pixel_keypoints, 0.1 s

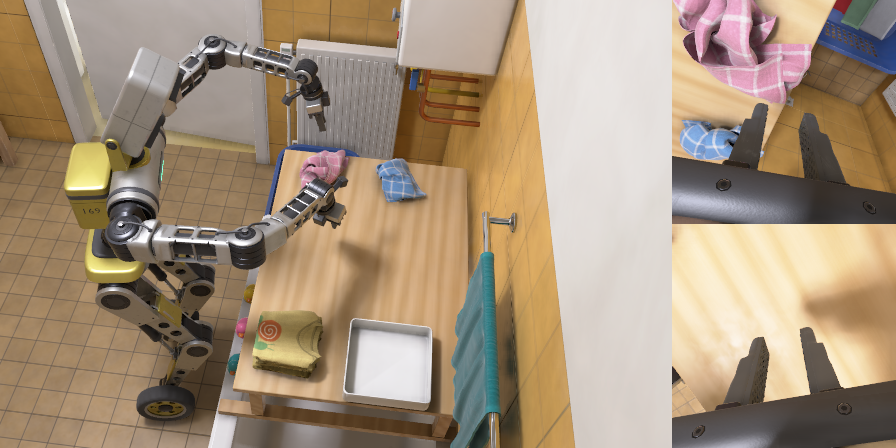R -21 -6 1985, 10 38 92, 90 37 -25, 30. L -45 -323 2186, 22 64 74, -3 -75 66, 30. Base. Camera 2484, 4 -62 -78

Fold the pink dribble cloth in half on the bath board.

R487470501484490500499499501 L471300505480336505480350505 B500500483
